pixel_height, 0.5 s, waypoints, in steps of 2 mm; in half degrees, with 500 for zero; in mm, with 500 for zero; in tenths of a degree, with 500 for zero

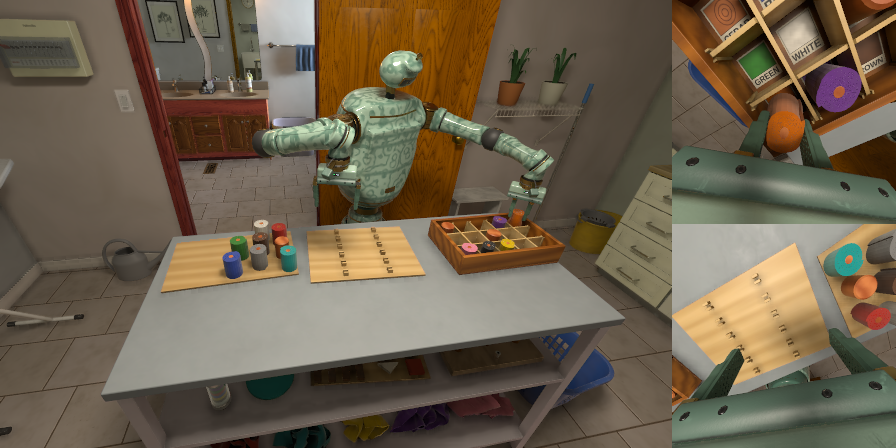R 11 460 851, -1 100 1, -99 -1 10, 110. L 699 585 1018, 0 100 0, -84 0 55, 38. Base. Camera 1492, 1 53 85, 100 -2 0

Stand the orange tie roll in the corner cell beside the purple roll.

R335203516 L514220441500500500499 B500500500
